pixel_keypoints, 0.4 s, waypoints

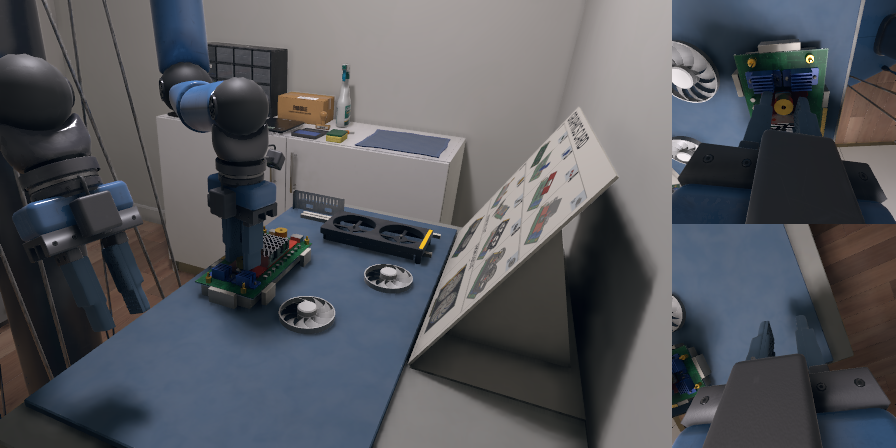R -220 87 473, 33 93 13, -56 30 -77, 28. L -141 48 709, -6 91 40, -80 -29 53, 28. Base. Camera 1253, 6 -91 -41

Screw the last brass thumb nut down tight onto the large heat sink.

R236460500 L405428497394534493420548501
